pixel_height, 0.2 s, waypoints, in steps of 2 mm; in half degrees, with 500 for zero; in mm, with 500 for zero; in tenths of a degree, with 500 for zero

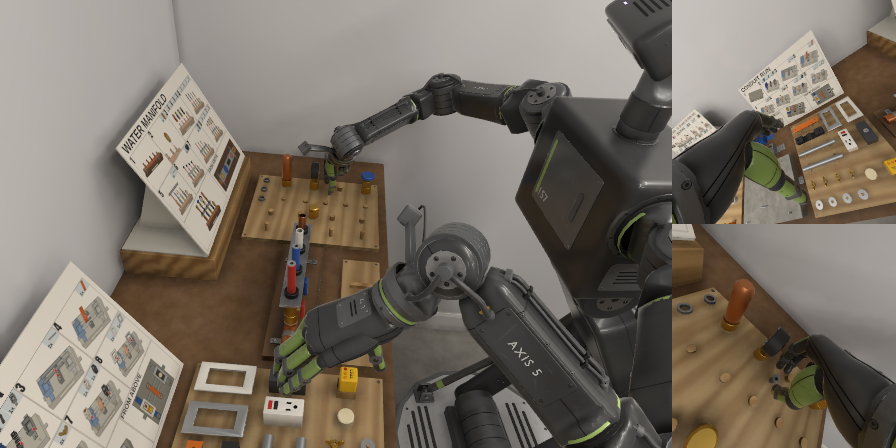R 47 794 1134, 0 100 0, -12 0 99, 24, tips 15 28 125, 24 66 125, 6 67 126, -10 40 66, -21 39 60. L 36 522 356, 0 100 0, 100 0 8, 96, tips 15 12 123, 21 -106 124, 4 -106 125, -13 -107 122, -28 -104 102. Base. Camera 1635, 5 64 77, 100 -8 0

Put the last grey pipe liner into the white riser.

R329187414500500500499t500500500i500500500m500500500r500500500l499500500 L332364556500500500500 B500500500
